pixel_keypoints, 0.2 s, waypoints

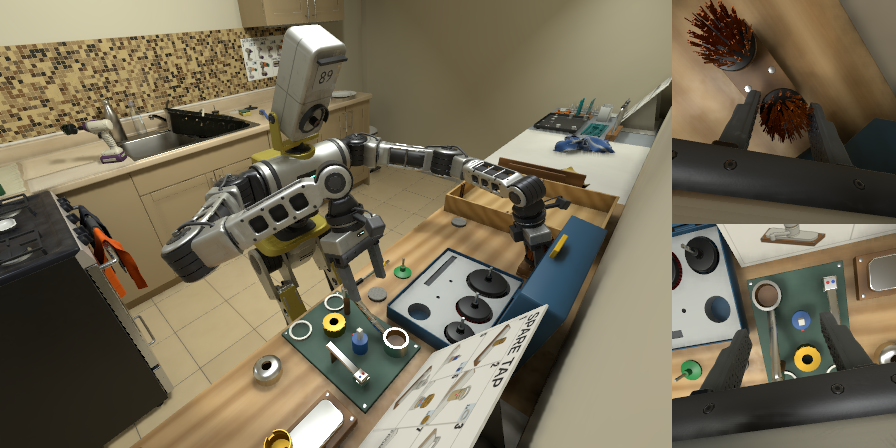R 60 112 598, 31 90 31, -68 43 -59, 68. L 525 87 830, 40 78 48, -8 55 -83, 46. Base. Camera 622, -6 -84 -55

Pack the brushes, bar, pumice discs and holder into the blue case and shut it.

R512502500 L691471468701538475692518466 B499500500
